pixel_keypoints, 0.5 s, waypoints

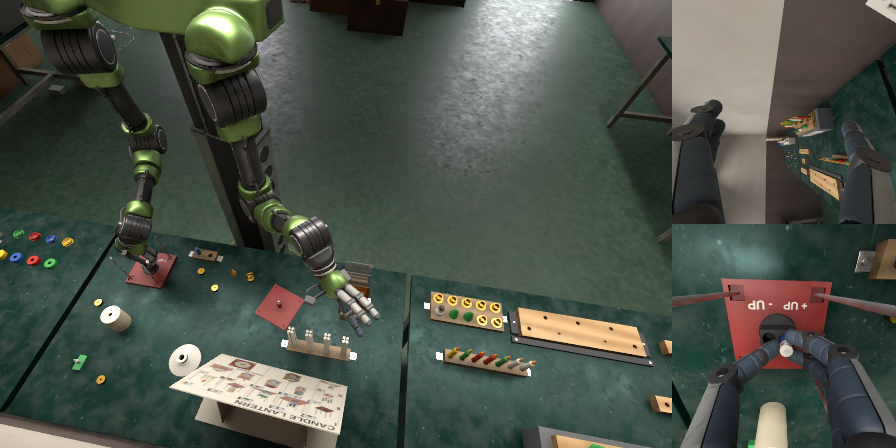R -679 136 1240, 1 57 82, 100 3 -4, 4, tips 0 -12 145, 12 10 146, -12 9 146. L 63 228 781, 59 74 -33, -11 48 87, 126, tips 0 75 145, 12 -74 147, -12 -74 147. Base. Camera 1176, 3 -58 -81

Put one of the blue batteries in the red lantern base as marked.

R294528497307554497316554497t500494500i500507500m500507500 L496586500 B500500500
